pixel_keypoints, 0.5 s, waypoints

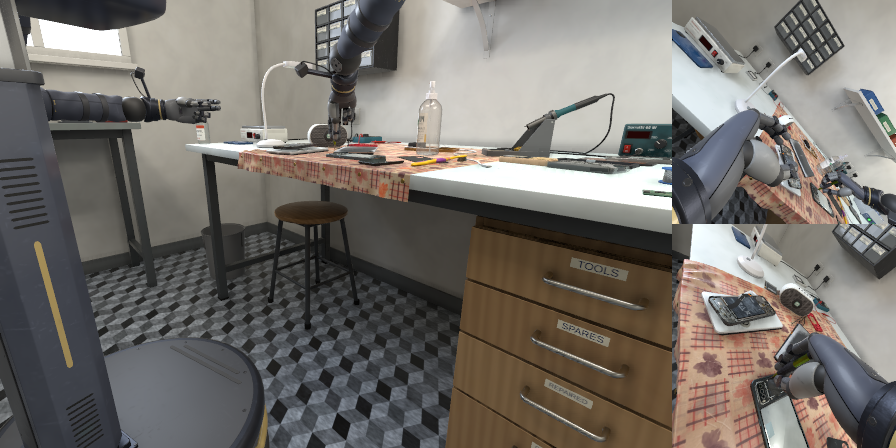R -1 -246 949, -1 90 43, -6 -43 90, 2, tips 15 39 124, 24 59 125, 6 54 125, -10 43 55, -22 42 50. L -383 -367 1048, 97 7 -23, -24 28 -93, 35, tips 15 -22 124, 24 -72 125, 6 -72 125, -10 -40 66, -22 -39 59. Base. Camera 856, 0 -96 -29

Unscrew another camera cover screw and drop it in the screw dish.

R499304503499373497498370506t500494500i500506500m500506501r500500500l500500500 L342322501371322505381322497t500500500i500500500m500500500r500500500l500500499 B500500500
